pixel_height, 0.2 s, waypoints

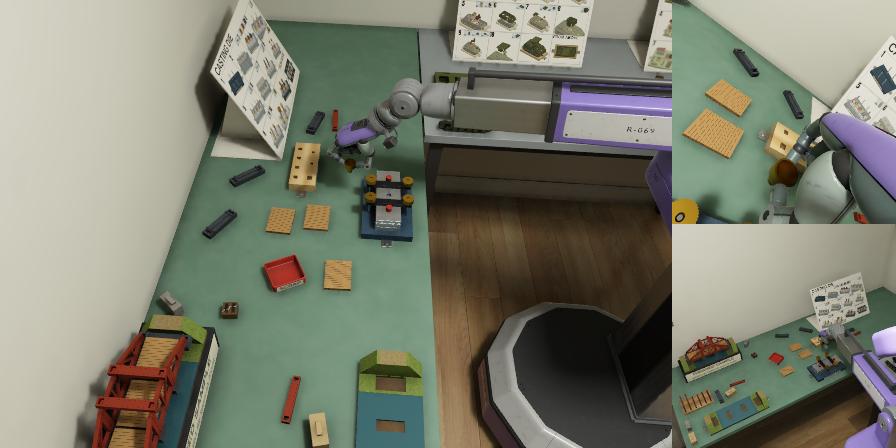R 51 873 954, 1 100 -1, -97 1 24, 6, tips 18 28 104, 18 66 105, 7 32 73, -8 28 67, -17 31 59. Base. Camera 975, 1 75 66, 100 -2 0

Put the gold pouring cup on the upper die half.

R373173100498491499494t500503499i501495497m500500500r500500498l501500501 B500500500
